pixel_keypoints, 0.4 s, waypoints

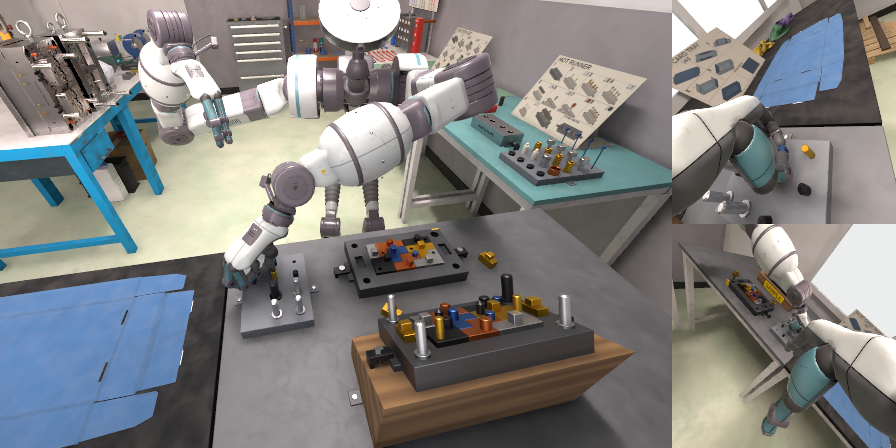R -324 -257 817, 1 77 63, 56 52 -65, 119, tips 21 -14 152, 30 130 154, 6 130 155. L -185 133 686, -1 78 63, 70 -45 56, 1, tips 24 -42 133, 27 -72 135, 8 -55 80. Base. Camera 573, -1 -77 -64

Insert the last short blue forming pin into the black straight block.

R368288499373347500389371500t500500500i500500500 L409525494423578498413588492t501497499i500503498m500501501 B500500500
